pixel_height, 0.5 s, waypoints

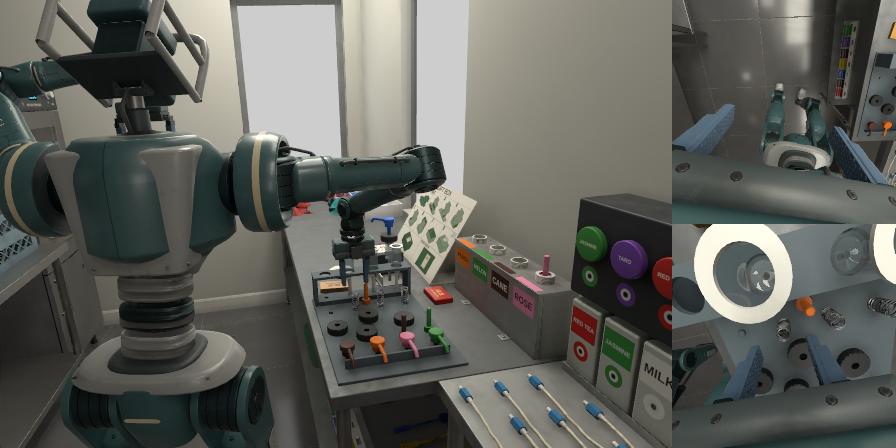R 29 493 1128, 1 100 0, 98 -1 18, 52. L -466 108 1083, 0 100 0, 100 0 -8, 110. Base. Camera 595, -1 28 96, 100 5 0

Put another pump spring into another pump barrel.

R354292060500500500478 L149151487 B500500500
